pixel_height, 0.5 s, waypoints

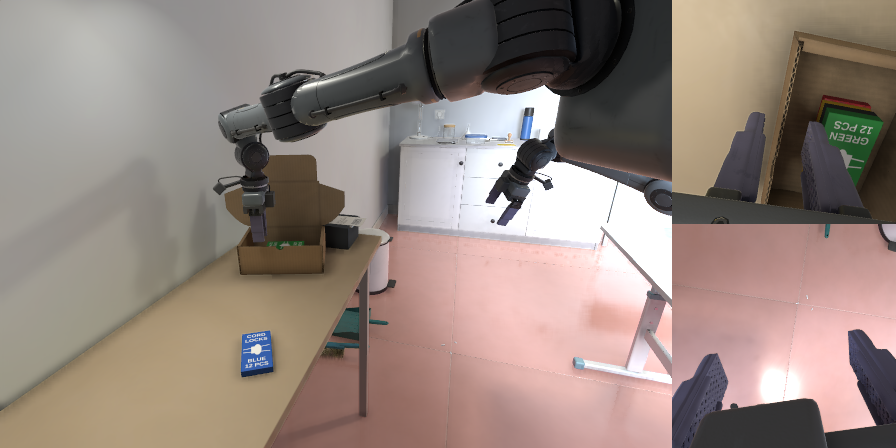R 497 375 1086, -23 90 36, -2 -38 93, 94. L -207 359 886, 0 100 0, 0 0 100, 30. Base. Camera 478, -1 35 94, 100 2 0

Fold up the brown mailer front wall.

R496210103500500500500 L259238107500500500500 B500500500
